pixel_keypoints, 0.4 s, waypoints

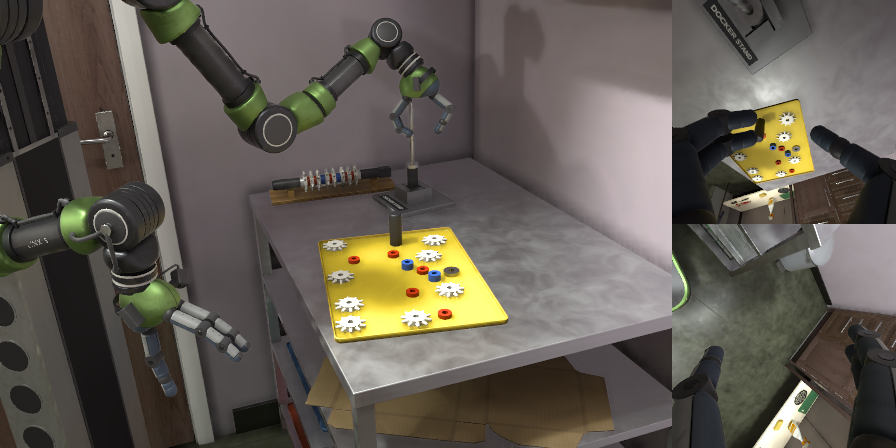R -187 199 924, 60 79 14, 74 -48 -48, 126, tips 0 -75 146, 12 74 147, -12 74 147. L 201 -205 1534, 12 97 21, 95 -5 -29, 50, tips 0 34 131, 12 -33 132, -12 -33 133. Base. Camera 1435, -7 -92 -39

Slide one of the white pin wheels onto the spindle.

R310613500333740500400682500i500500500m500500500 L593388452608468460582465467t500500500i500500500m500499500 B500500500
